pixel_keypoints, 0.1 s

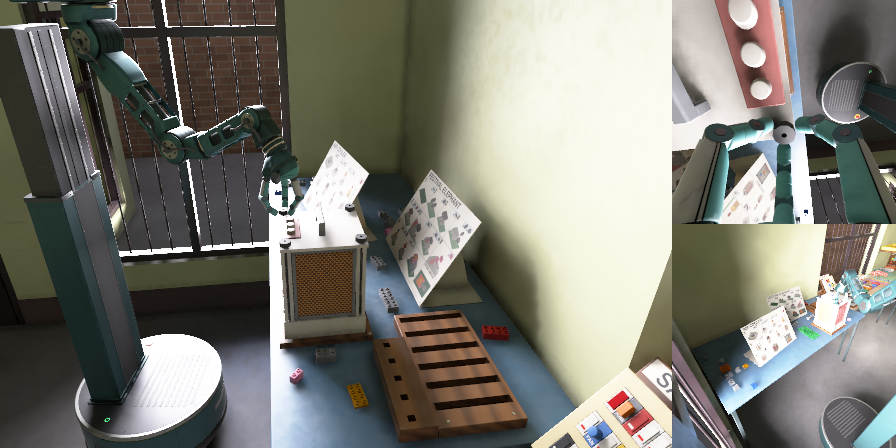R -141 -42 1229, 1 90 45, -85 -22 47, 31, tips 0 -24 152, 21 12 152, -21 12 152. Base. Camera 1565, -1 -90 -44

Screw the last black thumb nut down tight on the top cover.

R444412500451477503441473497t500510496i488493494m513492494 B500500500
